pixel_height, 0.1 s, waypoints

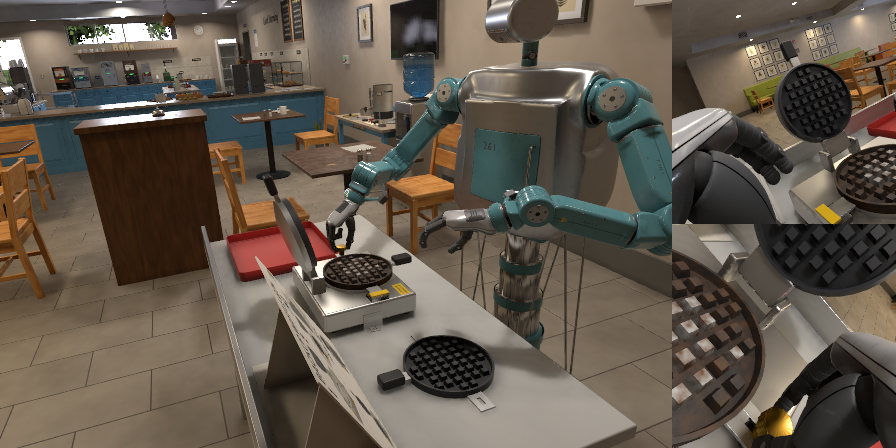R -19 545 1245, -1 100 1, -88 0 -48, 12, tips 16 27 125, 15 66 125, 7 44 69. L 209 433 971, -43 81 40, 90 42 13, 56, tips 15 -11 125, 21 -82 126, 4 -83 125. Base. Camera 652, -2 35 93, 100 6 0

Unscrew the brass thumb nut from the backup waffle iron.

R340246107500404499488t499516495i503486496m500500497 L438243219500500500501t500500500i500500500m500500500 B500500500
